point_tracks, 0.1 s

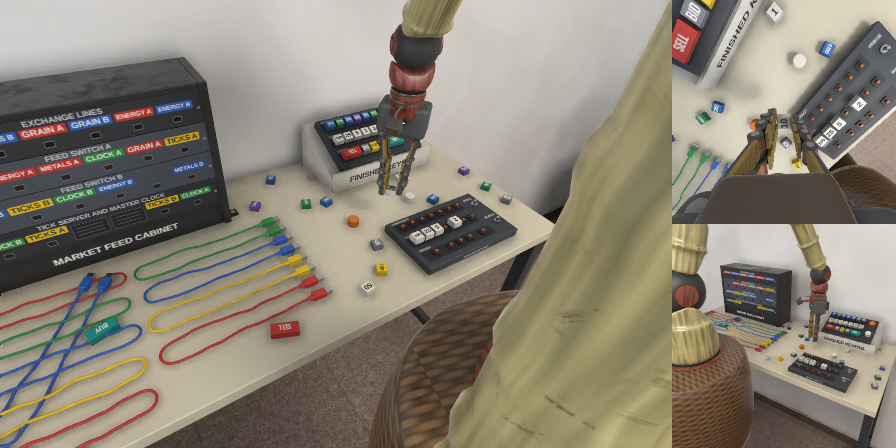R 119 -85 826, -5 76 65, 94 25 -22, 21. Base. Camera 570, 3 -76 -65
0: (400.4, 130.5, 0.749)
1: (382.1, 180.4, 0.831)
2: (401.2, 184.9, 0.821)
base: (0.000, 0.000, 0.000)

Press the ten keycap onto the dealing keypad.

0: (434.1, 135.1, 0.744)
1: (415.1, 184.0, 0.829)
2: (430.5, 190.2, 0.814)
